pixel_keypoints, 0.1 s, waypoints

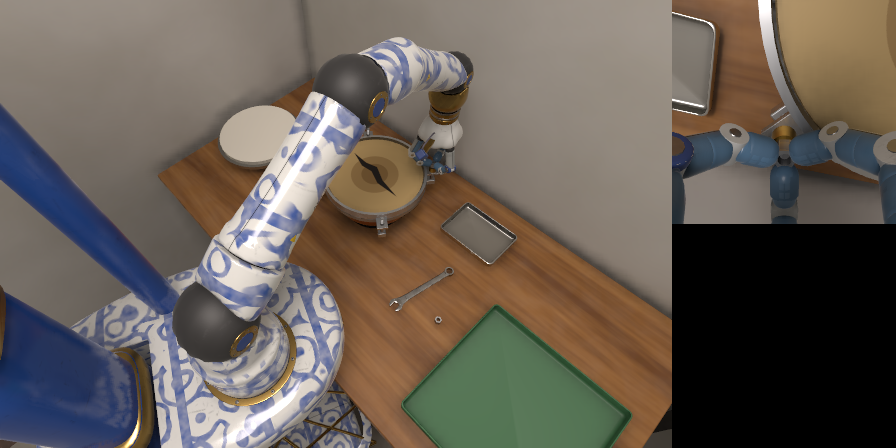R 229 -139 971, 6 55 83, -44 -73 52, 9, tips 0 -13 133, 12 6 133, -10 6 132. Base. Camera 1642, -7 -55 -83

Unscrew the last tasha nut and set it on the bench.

R605352499602411504593408494t500504497i493497495m505497496 B500500500
